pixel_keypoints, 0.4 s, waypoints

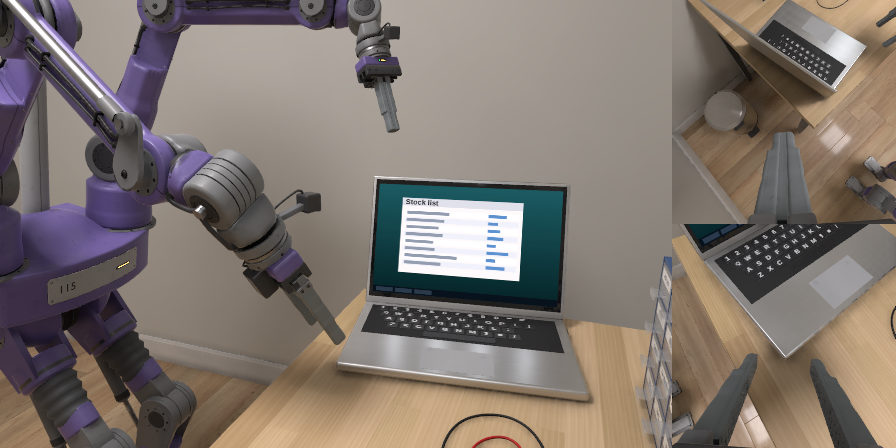R -18 136 744, 46 74 49, 52 22 -82, 57. L 110 -192 1071, 22 96 -16, -88 12 -47, 0. Camera 401, 0 -97 -26

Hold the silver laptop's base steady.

R445567508476645504503676509 L544276490552362488563361490
